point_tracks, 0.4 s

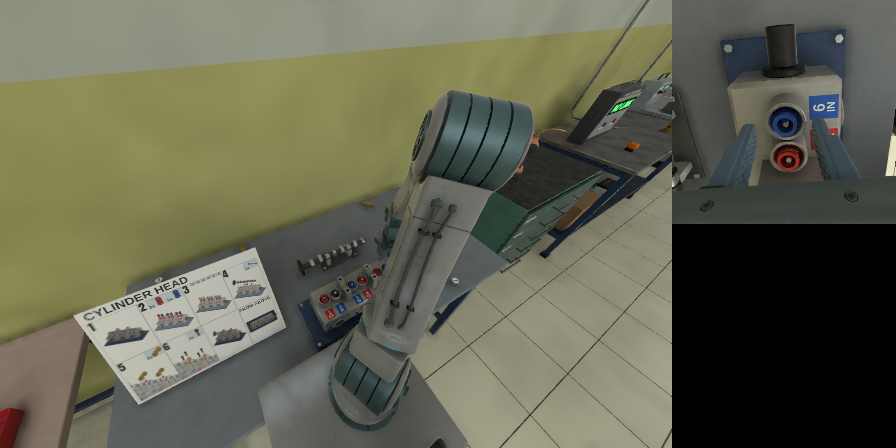R 169 134 756, -1 70 71, 48 63 -61, 46. Base. Head -29 45. Camera 779, 0 -71 -70
0: (392.0, 239.6, 0.671)
1: (379.2, 255.7, 0.776)
2: (391.4, 270.2, 0.736)
base: (0.000, 0.000, 0.000)
head: (-0.510, 0.778)

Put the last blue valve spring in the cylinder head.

0: (395.2, 227.8, 0.635)
1: (381.3, 246.4, 0.740)
2: (394.3, 261.0, 0.700)
